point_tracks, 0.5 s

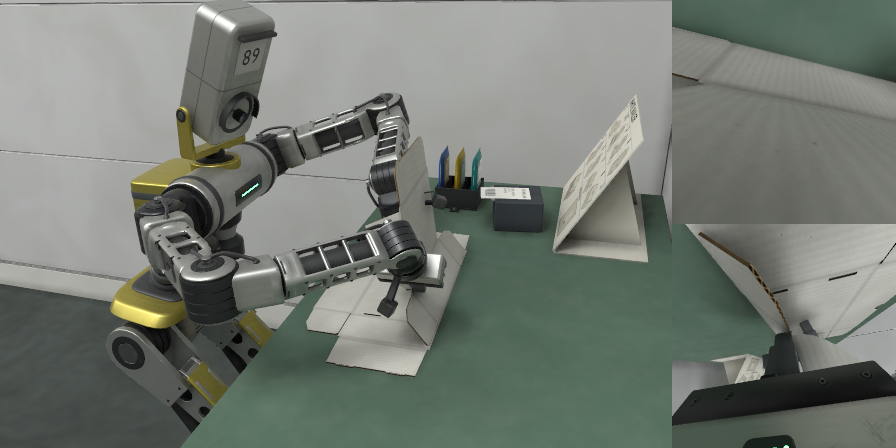R 152 111 1249, 27 38 88, -94 -8 32, 0. L 165 98 1414, 31 91 28, -33 38 -86, 100. Base. Camera 661, -4 -92 -39
0: (407.2, 262.4, 1.143)
1: (424.4, 284.8, 1.246)
2: (413.6, 283.6, 1.252)
10: (399.1, 217.4, 1.381)
11: (408.6, 284.1, 1.362)
12: (422.2, 258.4, 1.466)
base: (0.000, 0.000, 0.000)

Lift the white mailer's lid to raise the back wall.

0: (461.6, 277.9, 1.108)
1: (480.2, 290.0, 1.213)
2: (468.7, 288.8, 1.220)
10: (400.6, 221.9, 1.384)
11: (408.1, 288.8, 1.367)
12: (422.0, 262.8, 1.471)
